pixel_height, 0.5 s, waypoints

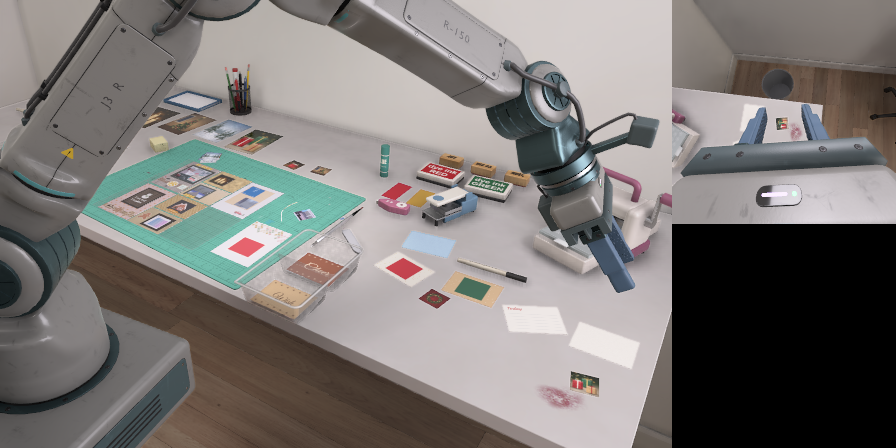R 331 398 569, 56 80 -22, -37 0 -93, 48. Camera 602, 0 52 86, 100 -1 0

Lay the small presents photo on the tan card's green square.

R596345082
